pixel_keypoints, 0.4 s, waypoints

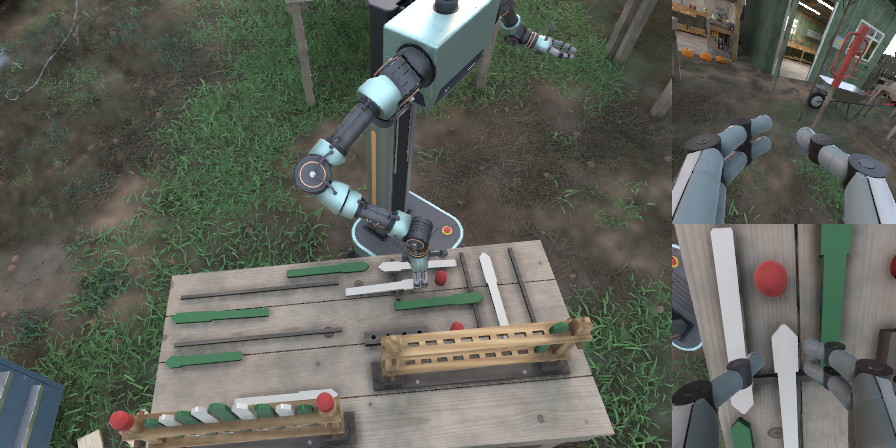R 251 155 1381, 15 56 82, 6 82 -57, 38, tips 0 -28 145, 12 26 146, -12 27 147. L 947 -684 1815, 91 40 -13, -38 63 -68, 24, tips 0 21 146, 12 -20 147, -12 -20 146. Base. Camera 1323, -8 -56 -82

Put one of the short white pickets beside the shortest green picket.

R580546502578561504582589500t500500500m500500500 L703230500732250498732242502t500500500i500500500m500500500 B500500500
